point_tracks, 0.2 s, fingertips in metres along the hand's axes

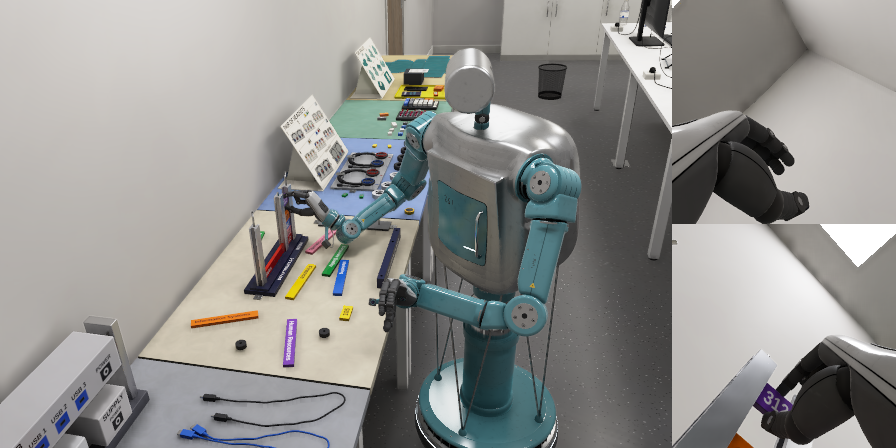R -159 -72 1922, -97 -7 25, -6 -87 -49, 12, tips 15 28 124, 15 64 125, 7 45 62. L 107 201 1283, -25 61 -75, 12 79 61, 32, tips 14 -23 125, 21 -70 125, 4 -70 125. Base. Camera 1005, -6 -88 -47
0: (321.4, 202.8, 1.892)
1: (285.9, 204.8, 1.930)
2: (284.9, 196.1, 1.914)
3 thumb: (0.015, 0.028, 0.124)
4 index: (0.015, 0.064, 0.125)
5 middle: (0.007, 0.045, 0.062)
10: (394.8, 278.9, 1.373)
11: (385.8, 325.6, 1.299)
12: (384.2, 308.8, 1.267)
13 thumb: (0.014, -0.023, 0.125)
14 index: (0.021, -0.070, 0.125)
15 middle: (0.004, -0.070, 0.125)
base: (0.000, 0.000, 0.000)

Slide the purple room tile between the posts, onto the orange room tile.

0: (321.5, 205.1, 1.895)
1: (286.1, 206.1, 1.932)
2: (285.3, 200.6, 1.922)
3 thumb: (0.016, 0.049, 0.118)
4 index: (0.018, 0.045, 0.119)
10: (394.9, 278.9, 1.373)
11: (385.8, 325.6, 1.299)
12: (384.2, 308.7, 1.267)
15 middle: (0.005, -0.070, 0.125)
